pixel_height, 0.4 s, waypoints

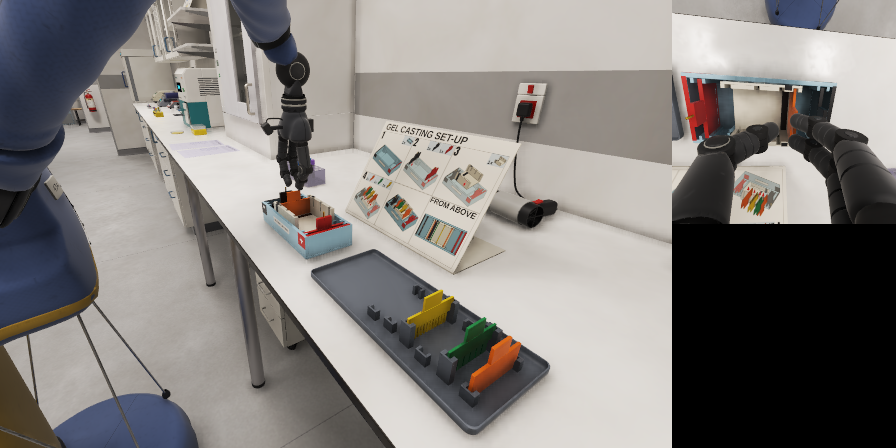R -107 255 827, -4 100 7, -54 -8 84, 13, tips 0 -18 177, 15 17 178, -15 17 178. Base. Camera 397, 0 42 91, 100 1 0

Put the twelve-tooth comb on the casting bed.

R323194144499500500499i500499500m500499500 B500500500
